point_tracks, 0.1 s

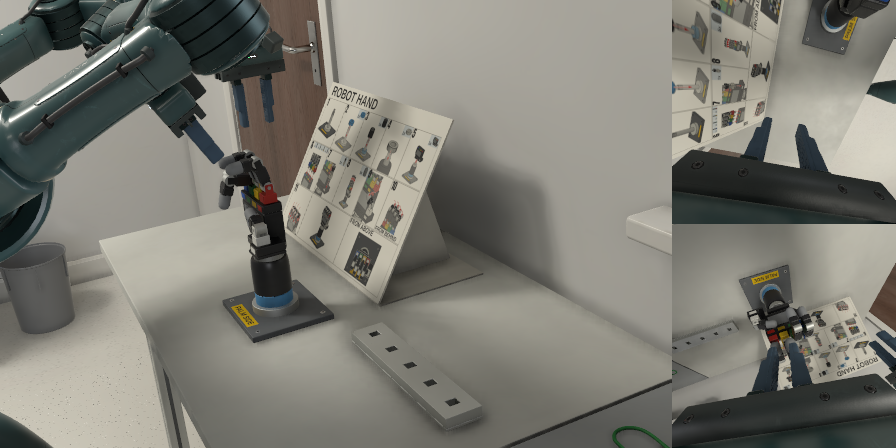R -172 -102 1114, 46 61 64, -47 -45 76, 16. L -136 -183 1394, 11 93 36, -90 24 -35, 34. Base. Camera 567, -10 -93 -36
0: (156.5, 85.3, 1.036)
1: (213.9, 153.6, 1.100)
2: (204.7, 143.5, 1.127)
10: (245.4, 45.8, 1.351)
11: (240.6, 119.4, 1.385)
12: (270.3, 113.3, 1.404)
base: (0.000, 0.000, 0.000)

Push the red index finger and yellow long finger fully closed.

0: (164.4, 96.0, 1.042)
1: (220.5, 162.9, 1.108)
2: (210.5, 152.8, 1.135)
10: (245.3, 45.9, 1.352)
11: (240.5, 119.4, 1.386)
12: (270.2, 113.4, 1.405)
